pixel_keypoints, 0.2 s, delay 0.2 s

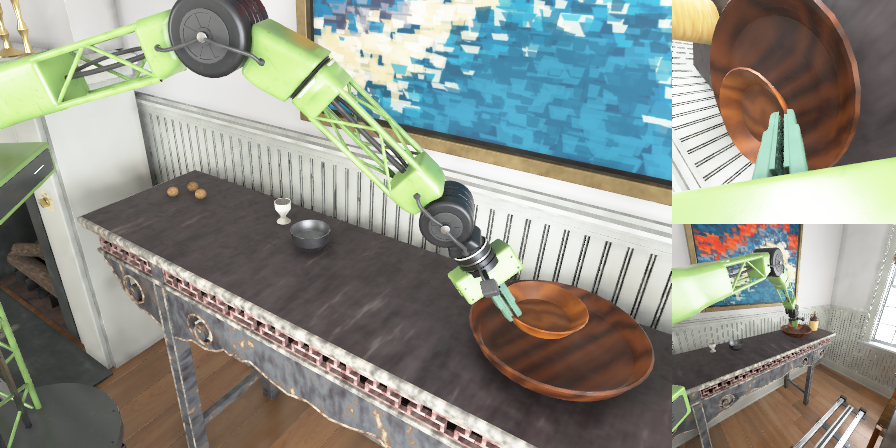R 322 169 930, 57 77 29, -81 58 4, 4. Base. Camera 688, -1 -87 -48

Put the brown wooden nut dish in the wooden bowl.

R660587495697657494688666494 B500500500
